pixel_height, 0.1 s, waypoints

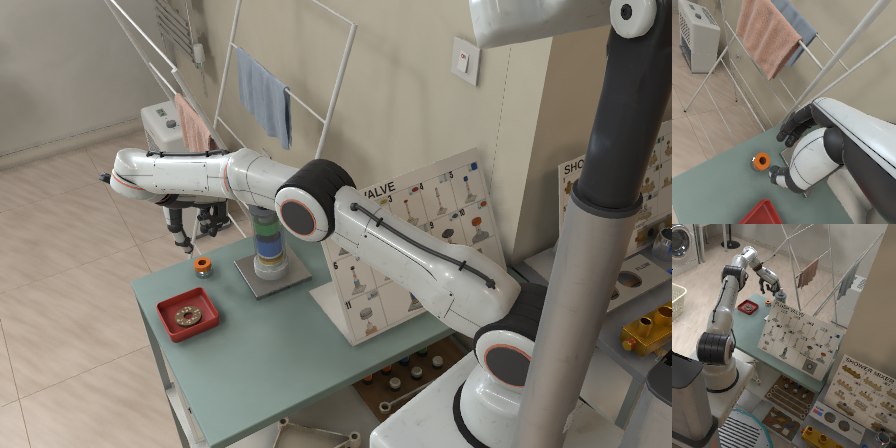R -337 919 1120, 1 100 0, 50 0 87, 49, tips 21 31 176, 34 101 178, 9 101 178, -14 58 94, -30 55 85. Base. Camera 1035, -2 62 78, 100 3 0

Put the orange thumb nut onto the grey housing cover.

R198242094501501501501t500499500m500500500r500500499l500500500 B500500501
